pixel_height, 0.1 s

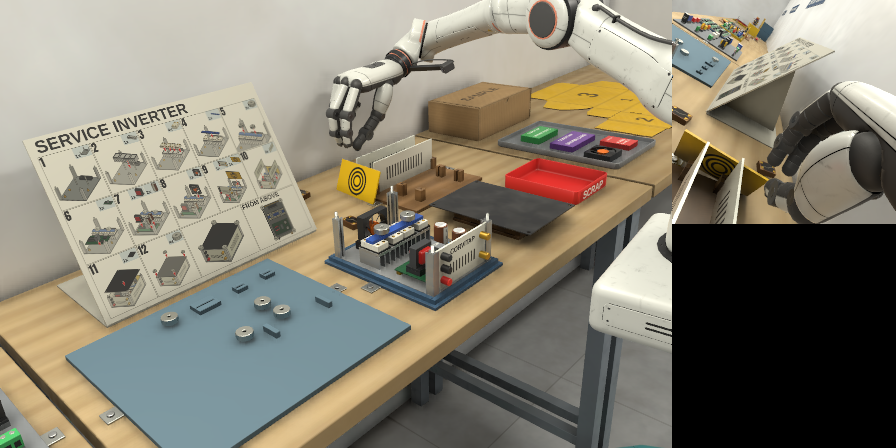R 3 419 1326, -35 89 -29, -73 -45 -51, 13, tips 22 50 175, 33 84 177, 9 85 178, -14 57 93, -30 56 84. Base. Camera 512, -3 42 91, 100 7 0

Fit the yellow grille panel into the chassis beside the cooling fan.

R351147082500500500496t499497501i500502501m500502500r500500501l500500501 B500500500
